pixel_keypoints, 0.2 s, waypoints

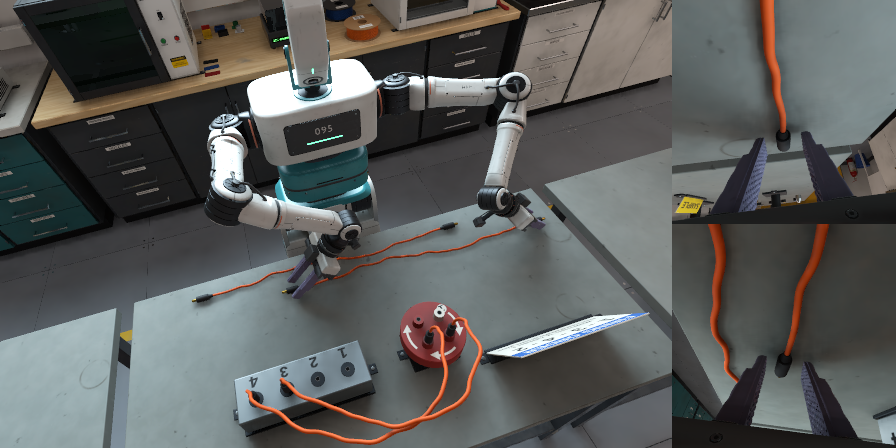R -115 178 1085, -56 68 48, 31 71 -63, 44. L 601 -15 1164, 75 20 63, -34 -70 63, 44. Base. Camera 951, -9 -64 -76

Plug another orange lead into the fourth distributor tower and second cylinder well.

R481553501456580501461607501 L678479502689482502703503502
